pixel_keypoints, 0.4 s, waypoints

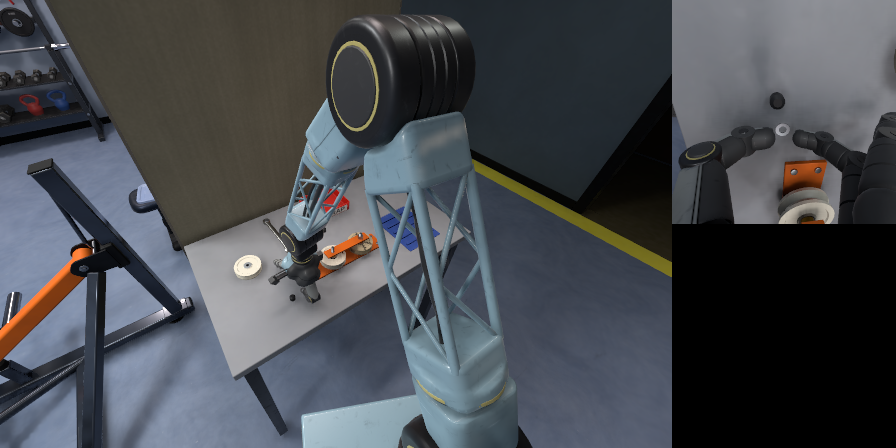R -105 203 912, -7 65 76, -55 -66 51, 20, tips 0 -23 158, 30 123 159, 0 21 160, -30 124 157. Camera 788, 0 -73 -69

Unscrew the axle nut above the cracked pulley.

R470530448475575450466557457t500499500i500503498m500500500r500500500
